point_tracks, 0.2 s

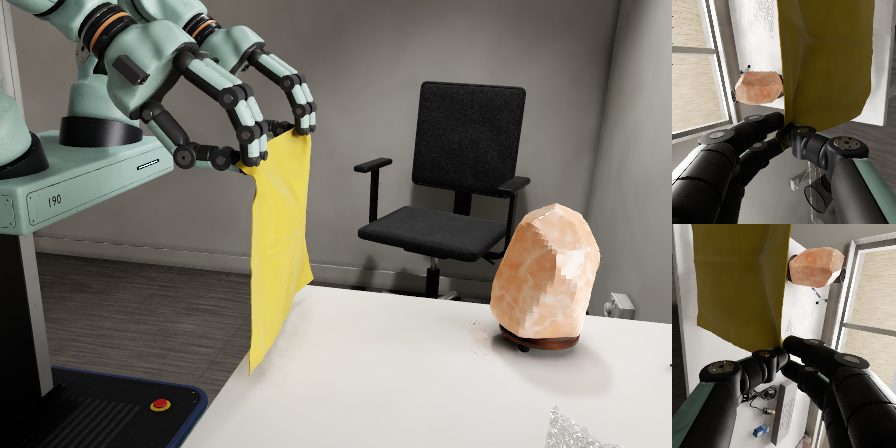R -104 -79 664, 74 67 8, 65 -69 -32, 0, tips 0 -7 178, 15 8 179, -15 7 179. L -58 -144 876, 72 69 0, -64 67 38, 0, tips 0 7 177, 15 -8 179, -15 -8 179. Camera 1138, 2 -95 -30
0: (159.5, 78.2, 0.655)
1: (236.1, 158.5, 0.668)
2: (246.9, 145.5, 0.661)
3: (0.000, -0.007, 0.178)
4: (0.015, 0.008, 0.179)
5: (-0.015, 0.007, 0.179)
10: (236.3, 68.8, 0.876)
11: (291.3, 130.0, 0.880)
12: (299.6, 120.1, 0.872)
13: (0.000, 0.007, 0.177)
14: (0.015, -0.008, 0.179)
15: (-0.015, -0.008, 0.179)

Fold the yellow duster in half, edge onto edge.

0: (159.4, 78.1, 0.655)
1: (236.1, 158.4, 0.668)
2: (246.9, 145.4, 0.661)
3: (0.000, 0.006, 0.172)
4: (0.015, -0.001, 0.175)
5: (-0.015, -0.004, 0.175)
10: (236.4, 68.8, 0.876)
11: (291.3, 130.0, 0.880)
12: (299.6, 120.0, 0.872)
13: (0.000, -0.006, 0.171)
14: (0.015, 0.003, 0.175)
15: (-0.015, 0.002, 0.175)
